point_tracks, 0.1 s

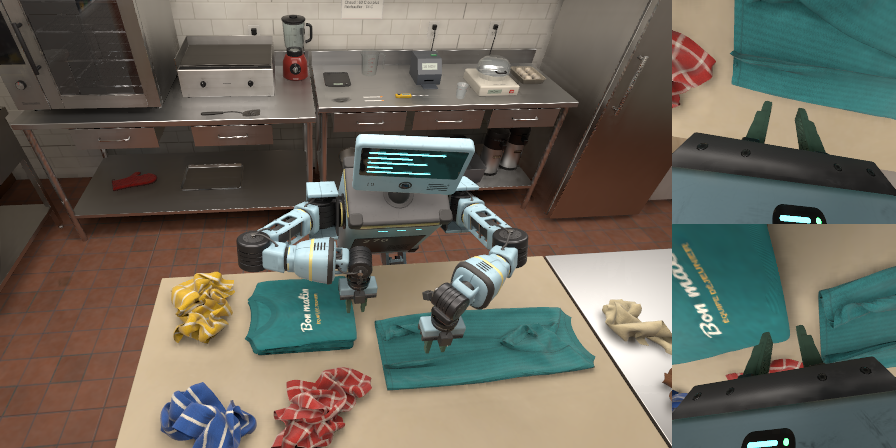R 62 266 1298, -3 76 65, 99 -5 11, 34. L 278 347 1152, -2 75 66, 99 -5 10, 34. Base. Camera 2004, 3 -75 -67
0: (357.1, 281.9, 1.219)
1: (346.1, 307.6, 1.295)
2: (363.0, 306.3, 1.301)
10: (442.1, 321.2, 1.073)
11: (443.0, 345.8, 1.155)
12: (424.4, 347.3, 1.149)
base: (0.000, 0.000, 0.000)

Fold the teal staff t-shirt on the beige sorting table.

0: (367.0, 281.4, 1.232)
1: (355.6, 306.9, 1.307)
2: (372.3, 305.6, 1.313)
10: (428.7, 329.4, 1.080)
11: (430.6, 353.2, 1.162)
12: (412.0, 354.8, 1.157)
